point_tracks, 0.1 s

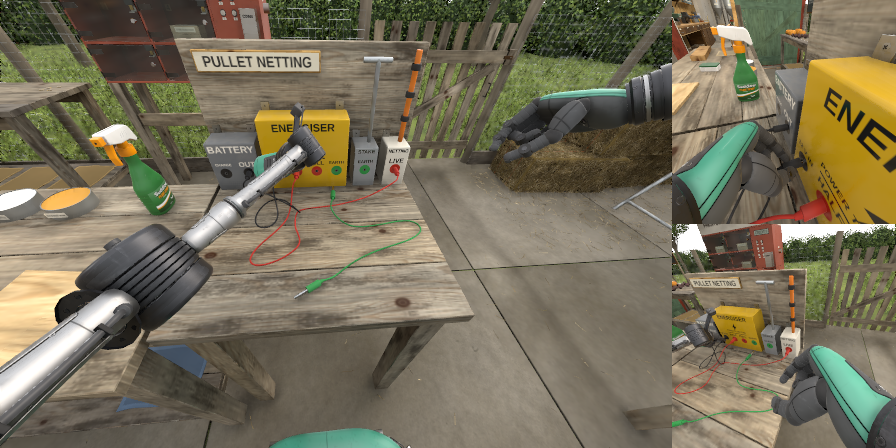R 292 -129 388, -66 59 46, -13 -70 71, 11, tips 15 28 124, 15 66 126, 7 43 74, -10 40 66, -21 39 60. L -175 -139 645, -5 15 99, 100 -4 6, 0, tips 17 -37 123, 16 -58 125, 7 -45 62, -10 -43 56, -22 -42 51. Base. Head -5 32. Camera 421, 2 -72 -70
0: (585.3, 88.1, 0.332)
1: (510.0, 152.8, 0.377)
2: (498.0, 144.4, 0.399)
3: (0.015, 0.028, 0.124)
4: (0.015, 0.066, 0.126)
5: (0.007, 0.043, 0.074)
6: (-0.010, 0.040, 0.066)
7: (-0.021, 0.039, 0.060)
10: (263.4, 156.4, 0.527)
11: (277.9, 174.8, 0.646)
12: (270.8, 175.0, 0.645)
13: (0.017, -0.037, 0.123)
14: (0.016, -0.058, 0.125)
15: (0.007, -0.045, 0.062)
16: (-0.010, -0.043, 0.056)
17: (-0.022, -0.042, 0.051)
base: (0.000, 0.000, 0.000)
head: (-0.087, 0.560)

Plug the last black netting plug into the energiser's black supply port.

0: (584.8, 88.1, 0.333)
1: (509.6, 152.7, 0.377)
2: (497.8, 144.5, 0.399)
4: (0.015, 0.066, 0.125)
5: (0.007, 0.043, 0.075)
7: (-0.021, 0.040, 0.060)
10: (263.4, 156.7, 0.528)
11: (277.8, 175.1, 0.647)
12: (270.7, 175.3, 0.646)
13: (0.017, -0.036, 0.123)
14: (0.016, -0.059, 0.125)
